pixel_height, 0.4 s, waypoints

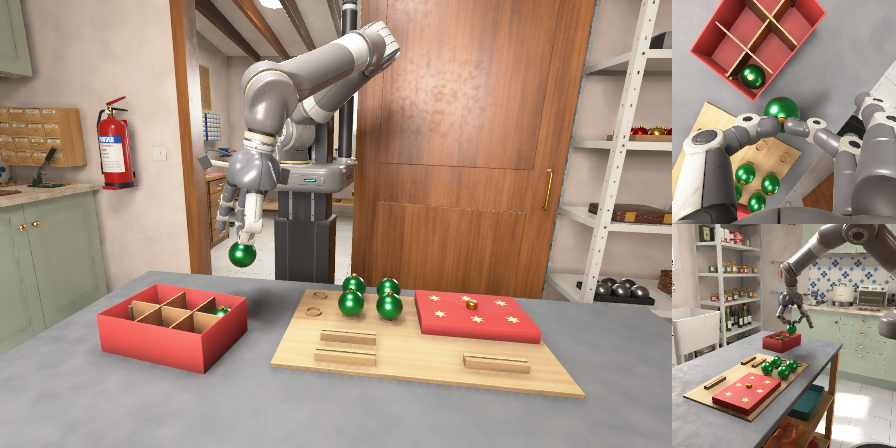R -178 199 659, -21 98 -1, -39 -7 92, 3, tips 0 -16 158, 30 95 176, 0 10 160, -30 97 176. Camera 370, 1 24 97, 100 -3 0

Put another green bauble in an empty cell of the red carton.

R192253152499500500497t500503498i500500500m500494497r500498501
